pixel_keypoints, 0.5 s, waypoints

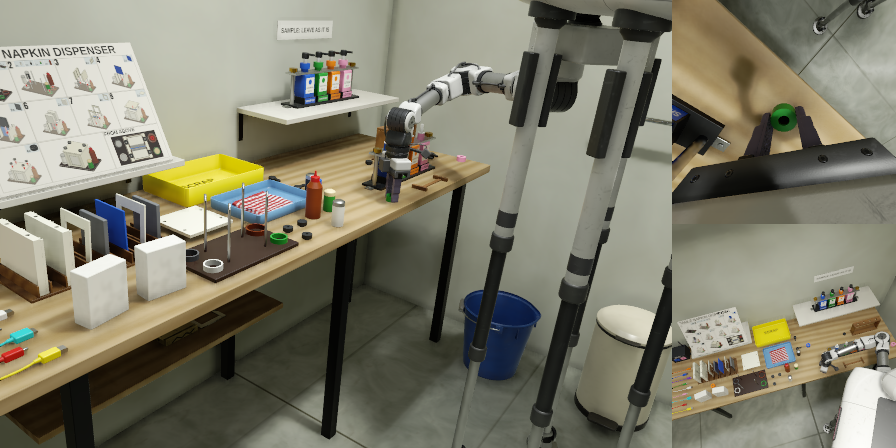R 163 -82 1742, -8 92 37, 30 38 -88, 32. Base. Camera 581, 8 -92 -38

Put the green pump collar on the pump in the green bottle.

R563348489556408481561411497 B500500500
